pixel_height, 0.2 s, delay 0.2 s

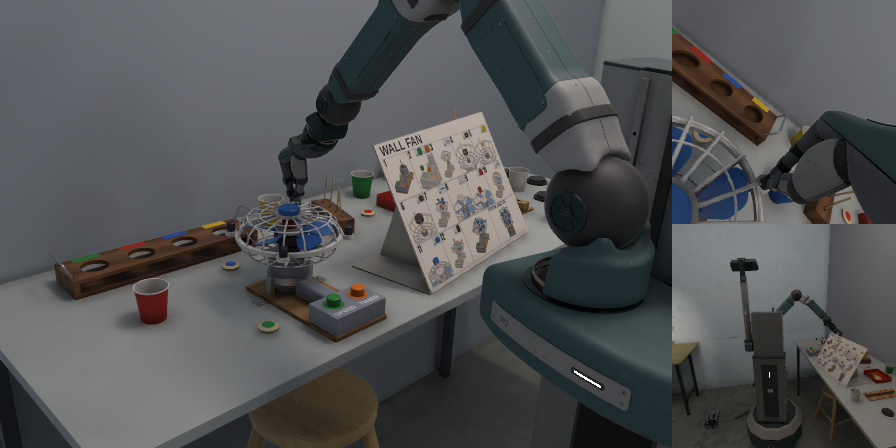R -72 434 1227, -1 100 1, -58 -2 81, 0, tips 14 40 124, 17 49 125, 7 43 68. Base. Camera 580, 1 37 93, 100 -2 0

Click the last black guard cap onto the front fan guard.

R294195151499500499530t501471501i498528501m500500506 B500500500
